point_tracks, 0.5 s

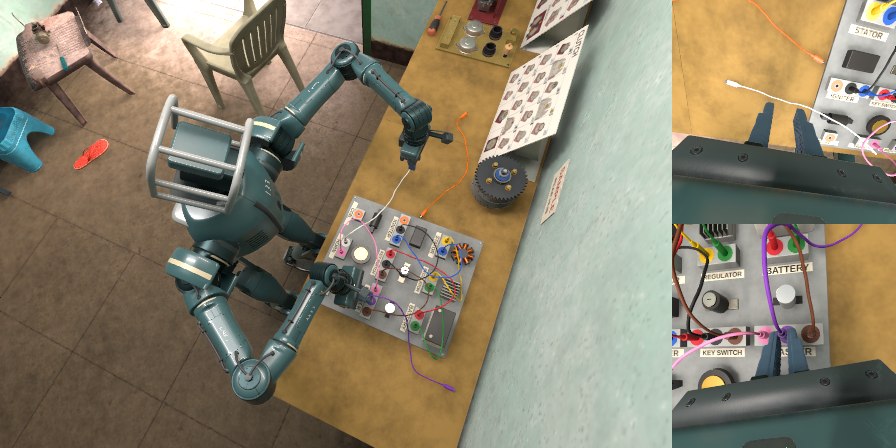R 93 214 1152, 59 40 70, -24 91 -32, 10. L 237 -188 1181, 16 41 90, -45 84 -30, 27. Base. Camera 1231, -9 -36 -93
0: (343.1, 283.6, 1.069)
1: (367.9, 290.7, 1.157)
2: (365.6, 300.7, 1.148)
10: (414.7, 136.7, 1.073)
11: (410.6, 167.0, 1.174)
12: (416.6, 154.6, 1.189)
base: (0.000, 0.000, 0.000)

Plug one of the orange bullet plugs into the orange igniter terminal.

0: (342.0, 284.2, 1.076)
1: (367.7, 293.0, 1.160)
2: (366.2, 299.6, 1.153)
10: (412.2, 130.4, 1.082)
11: (406.0, 159.8, 1.186)
12: (411.5, 147.3, 1.200)
